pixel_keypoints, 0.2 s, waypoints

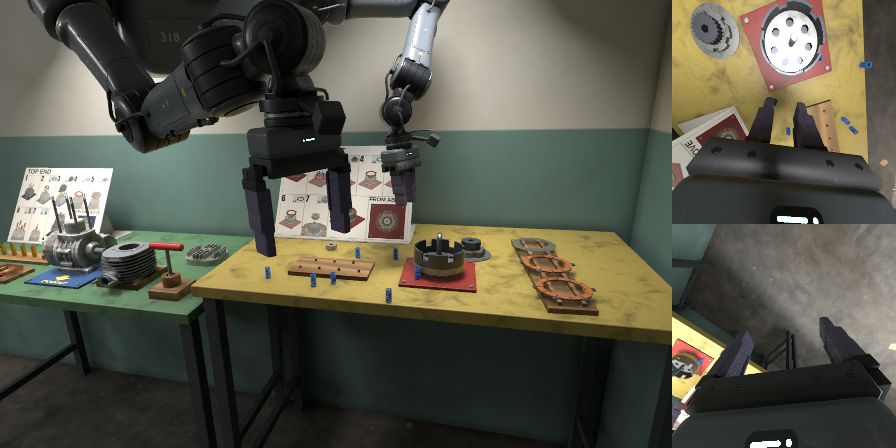R -36 10 505, 8 95 29, -79 24 -57, 94. L 170 -61 1054, 15 97 19, -70 24 -67, 30. Base. Camera 431, -4 -96 -29

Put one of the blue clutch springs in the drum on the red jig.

R458355500 L556414533559487530569480532 B500500500
